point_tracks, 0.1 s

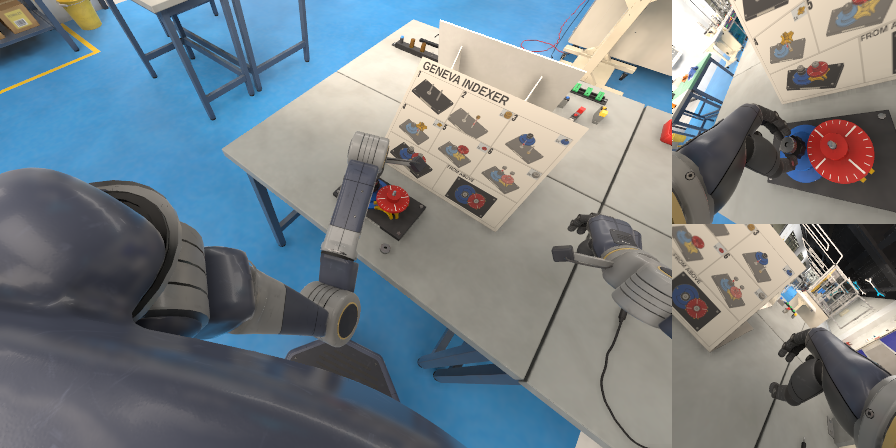R 518 38 584, 23 24 94, 39 -91 13, 43, tips 15 18 124, 24 76 125, 6 76 125, -10 40 66, -22 39 60. L 101 -124 739, 1 50 86, -22 84 -49, 33, tips 15 -23 125, 24 -71 125, 6 -71 125, -10 -41 65, -22 -39 58. Camera 661, 0 -50 -87
0: (615.0, 228.7, 0.470)
1: (569.2, 254.1, 0.580)
2: (577.0, 227.3, 0.588)
3: (0.015, 0.018, 0.124)
4: (0.024, 0.076, 0.125)
5: (0.006, 0.076, 0.125)
6: (-0.010, 0.040, 0.066)
7: (-0.022, 0.039, 0.060)
10: (377.6, 145.2, 0.635)
11: (370.4, 185.6, 0.726)
12: (373.3, 170.9, 0.752)
13: (0.015, -0.023, 0.125)
14: (0.024, -0.071, 0.125)
15: (0.006, -0.071, 0.125)
16: (-0.010, -0.041, 0.065)
17: (-0.022, -0.039, 0.058)

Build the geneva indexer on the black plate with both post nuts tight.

0: (614.9, 228.6, 0.470)
1: (569.2, 254.1, 0.580)
2: (576.9, 227.3, 0.588)
3: (0.016, 0.019, 0.124)
7: (-0.021, 0.039, 0.060)
10: (378.9, 145.2, 0.636)
11: (375.6, 185.5, 0.726)
12: (369.8, 170.9, 0.752)
13: (0.014, -0.022, 0.125)
16: (-0.010, -0.041, 0.066)
17: (-0.021, -0.040, 0.058)
